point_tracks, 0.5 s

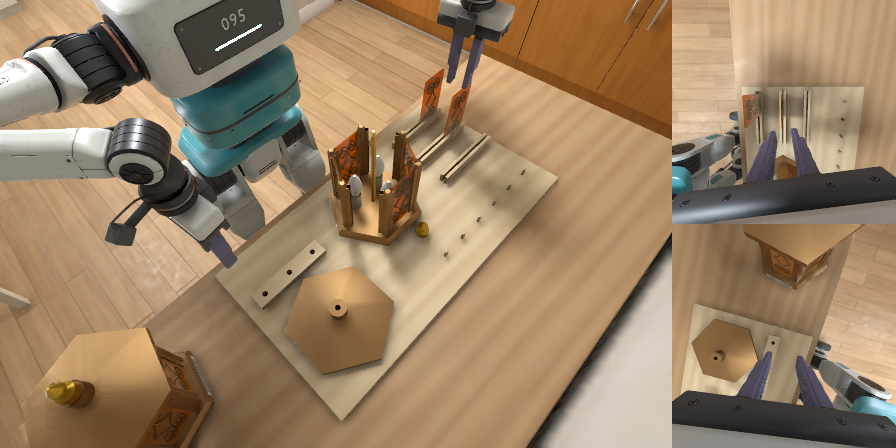R -207 49 655, 8 51 85, -79 -49 37, 44. L 274 -323 826, 8 52 85, 79 48 -37, 26. Base. Camera 781, -8 -51 -85
0: (189.2, 214.3, 0.553)
1: (230.0, 260.2, 0.643)
2: (205.9, 241.4, 0.667)
10: (470.9, 25.1, 0.724)
11: (467.7, 81.3, 0.818)
12: (448.8, 74.2, 0.835)
base: (0.000, 0.000, 0.000)

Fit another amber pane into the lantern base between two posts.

0: (189.4, 214.3, 0.553)
1: (230.0, 260.3, 0.643)
2: (205.9, 241.5, 0.667)
10: (476.7, 27.9, 0.755)
11: (472.4, 82.2, 0.848)
12: (455.6, 73.9, 0.867)
